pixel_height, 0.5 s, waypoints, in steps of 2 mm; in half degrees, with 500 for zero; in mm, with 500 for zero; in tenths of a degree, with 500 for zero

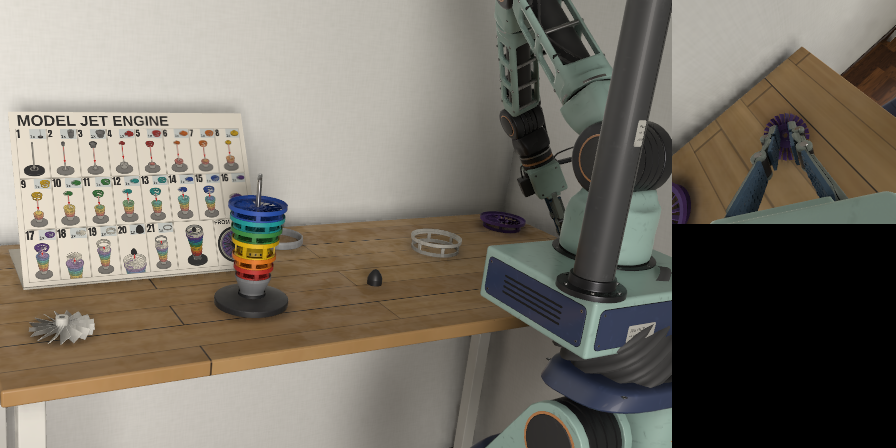R 531 479 1581, 50 87 0, 0 0 -100, 16. Base. Camera 1300, 3 30 95, 100 -10 0

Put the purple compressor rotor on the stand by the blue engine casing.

R513207450500456499484 B500500500
